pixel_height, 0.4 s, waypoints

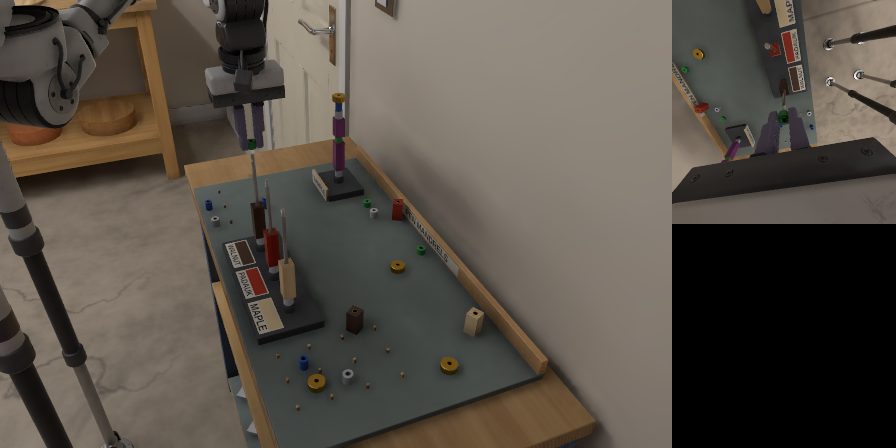R -138 434 837, 0 100 -1, -93 0 -36, 14. Base. Camera 685, 0 58 81, 100 0 0

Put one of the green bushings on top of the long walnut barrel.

R252150233501500501496
